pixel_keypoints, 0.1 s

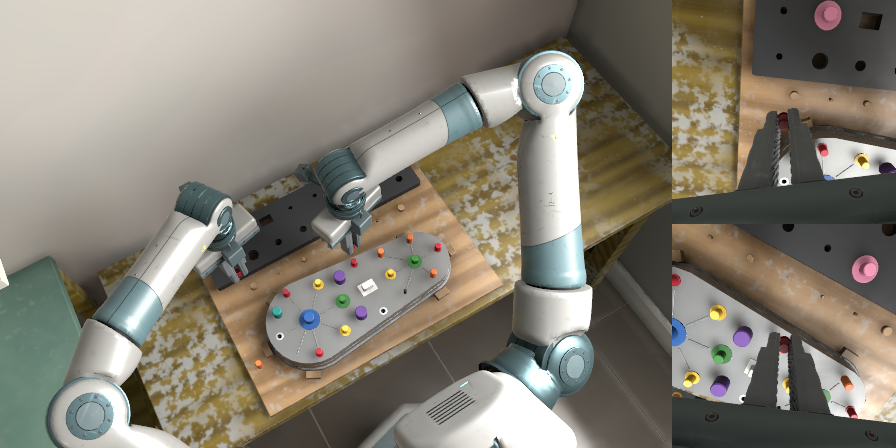R 29 38 1295, 7 43 90, 68 -68 27, 10. L -186 90 1280, 7 44 90, 72 -64 26, 10. Base. Camera 1292, -8 -44 -89

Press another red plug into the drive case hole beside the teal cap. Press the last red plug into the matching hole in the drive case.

R528532475528577477534566475 L407575474425607475416618477 B500500500
